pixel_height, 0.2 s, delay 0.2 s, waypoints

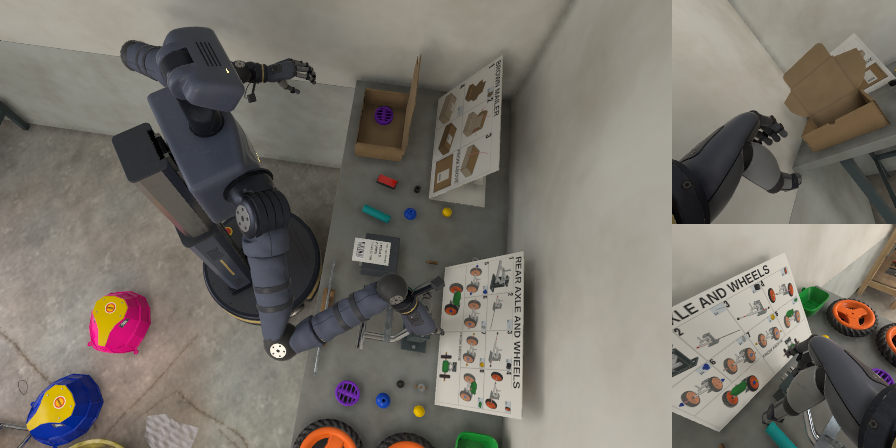R 264 1177 188, 47 82 34, 29 22 -93, 65, tips 15 -8 124, 15 101 125, 6 43 74, -10 40 66, -21 39 60. L -110 1231 974, 64 77 9, -76 64 -10, 60, tips 15 -9 125, 21 -84 125, 4 -84 125, -12 -85 122, -28 -87 109. Base. Camera 1386, 0 94 35, 100 0 0

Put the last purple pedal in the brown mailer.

R431333206496508500499t500500501i500500500m500500500r500500500l500500500 L304085156500500500501t500500500i500500500m500499500r500500500 B500500501
